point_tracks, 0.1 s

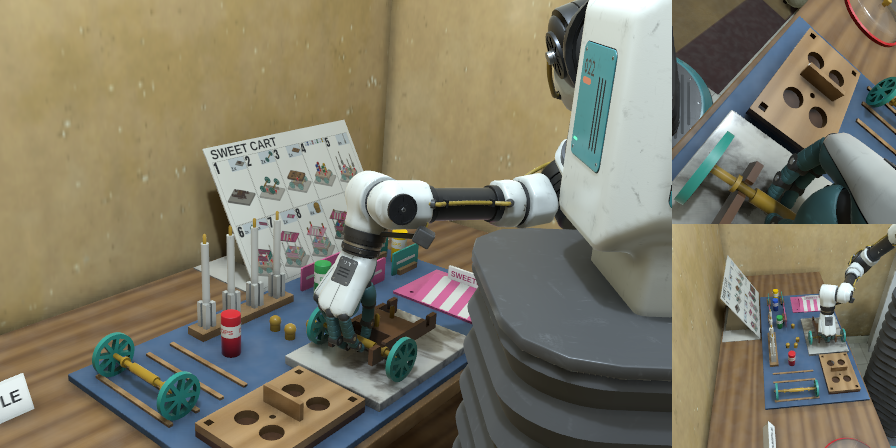R 36 176 1118, 18 80 57, -64 54 -55, 9, tips 16 33 124, 24 58 125, 7 58 125, -10 43 56, -22 42 51. Base. Camera 617, 3 -94 -34
0: (344.6, 278.3, 1.049)
1: (364.0, 331.3, 1.126)
2: (352.2, 343.1, 1.110)
3: (0.016, 0.033, 0.124)
4: (0.024, 0.058, 0.125)
5: (0.007, 0.058, 0.125)
6: (-0.010, 0.043, 0.056)
7: (-0.022, 0.042, 0.051)
base: (0.000, 0.000, 0.000)

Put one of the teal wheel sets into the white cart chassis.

0: (344.7, 278.6, 1.049)
1: (364.2, 331.6, 1.126)
2: (352.3, 343.5, 1.110)
3: (0.016, 0.032, 0.124)
4: (0.024, 0.059, 0.125)
5: (0.007, 0.059, 0.125)
6: (-0.011, 0.042, 0.056)
